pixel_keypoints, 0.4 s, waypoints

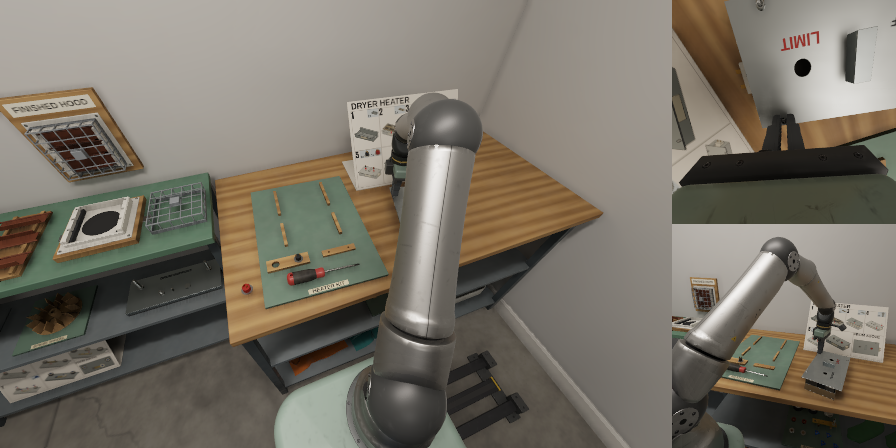R 197 -111 877, 0 67 74, -3 74 -67, 8. Camera 640, 0 -67 -74

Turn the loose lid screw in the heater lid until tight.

R564404500559447494555451506
